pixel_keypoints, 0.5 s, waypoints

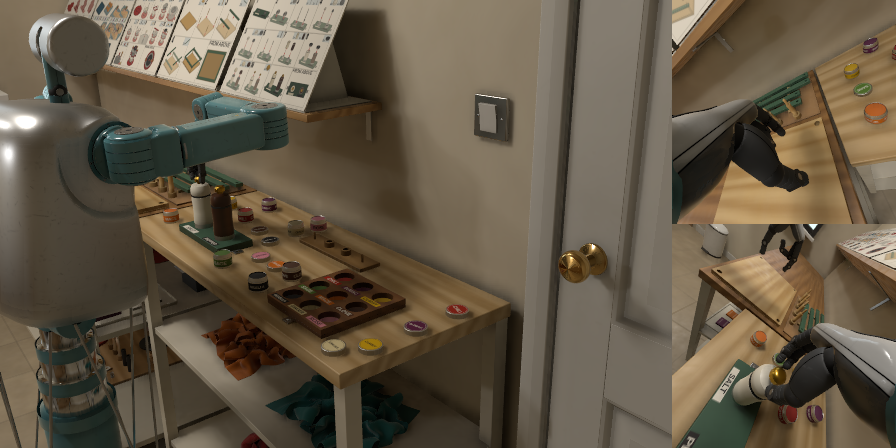R -365 -126 1859, 4 94 34, -49 -28 83, 36, tips 15 21 124, 23 72 125, 6 72 126. L -656 -186 2017, 12 95 29, -54 31 -78, 43, tips 15 -7 125, 15 -86 125, 6 -44 74. Base. Camera 656, -4 -94 -34

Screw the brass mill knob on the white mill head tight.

R358363500366431503360426498t500504500i500494500m500493499 L264341500263406498282398502t500500500i500500500m500500500 B500500500
